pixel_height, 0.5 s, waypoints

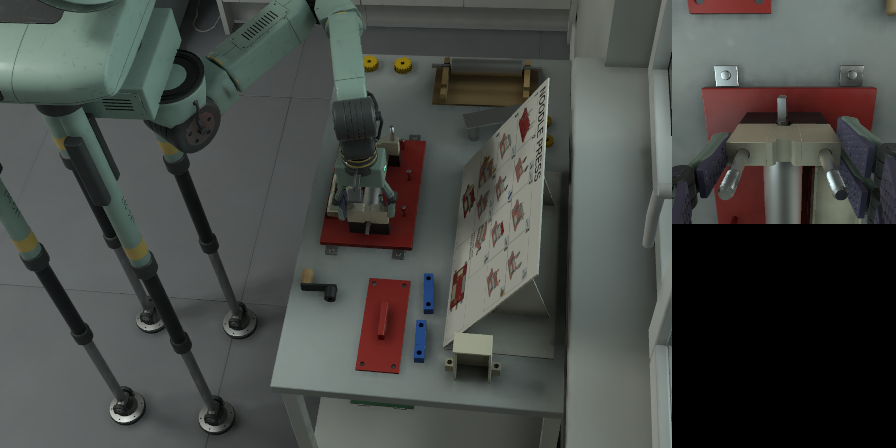R -100 1477 1130, 0 100 -1, -99 1 16, 77. Base. Camera 1560, -9 80 59, 99 11 0

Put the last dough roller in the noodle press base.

R366207082500500500512 B500500500
